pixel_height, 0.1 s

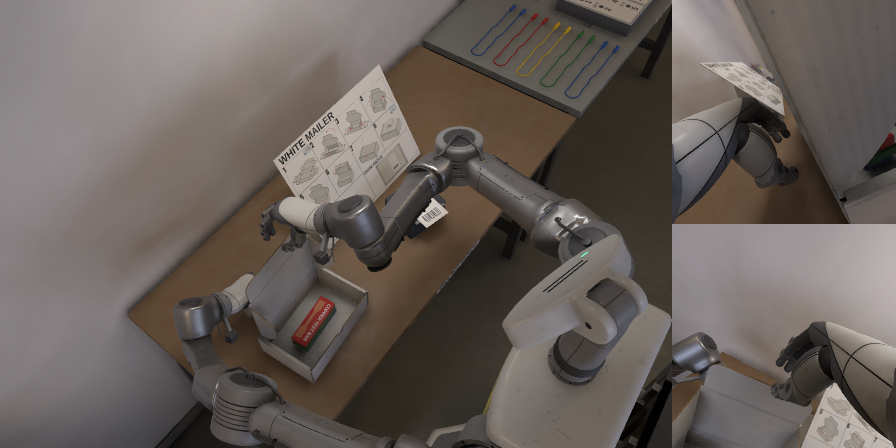R -191 1050 684, -40 92 5, -74 -35 57, 26, tips 15 29 134, 25 72 136, 7 72 136, -11 43 71. L -245 1320 679, 37 92 15, -51 33 -79, 48, tips 13 -19 134, 25 -82 136, 7 -84 135, -11 -44 71. Base. Camera 1376, -6 82 56, 100 7 0

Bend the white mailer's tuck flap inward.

R276243311500497500498t500501500i500498500m500498500r500500500 L272303056500499500501t500501500i500500500m500500500r500500500 B500500500
